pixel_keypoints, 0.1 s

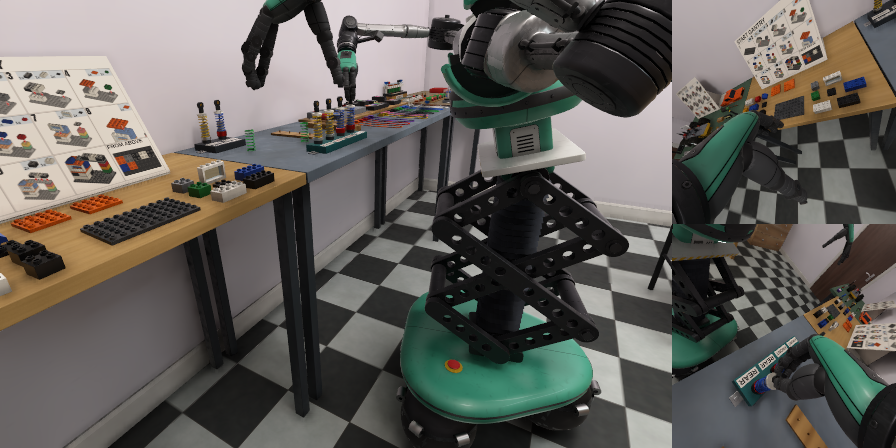R 47 -409 1165, 4 91 41, -13 41 -90, 3, tips 15 38 125, 23 56 125, 6 56 126, -10 42 56, -22 41 51. L -55 -210 522, 4 91 42, 99 1 -12, 96, tips 15 12 123, 21 -106 124, 4 -106 125, -13 -107 122, -28 -104 102. Base. Camera 1042, -3 -91 -41

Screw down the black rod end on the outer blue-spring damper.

R513243498514304494513305501t501518494i498492497m500491496r499501499l500500500 L453138499 B500500500
